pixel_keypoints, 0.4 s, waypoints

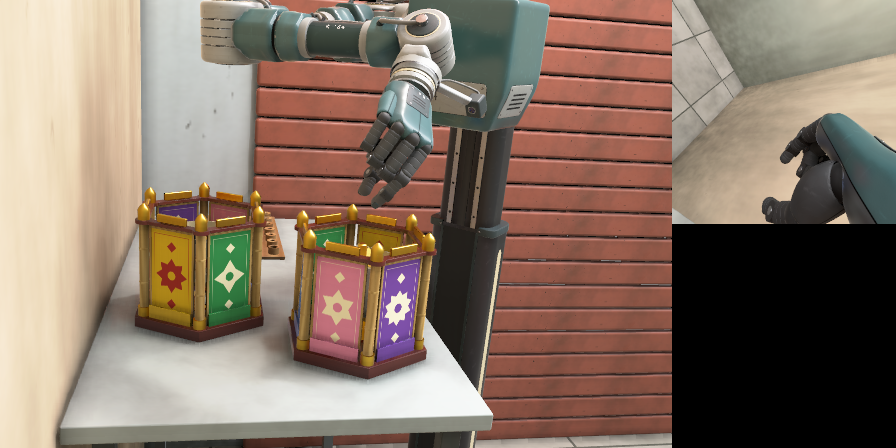R 46 -39 822, -56 82 13, 22 29 -93, 25, tips 15 19 124, 15 74 125, 7 44 74, -10 40 66, -21 40 59. Base. Camera 514, 7 -96 -28

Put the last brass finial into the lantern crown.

done
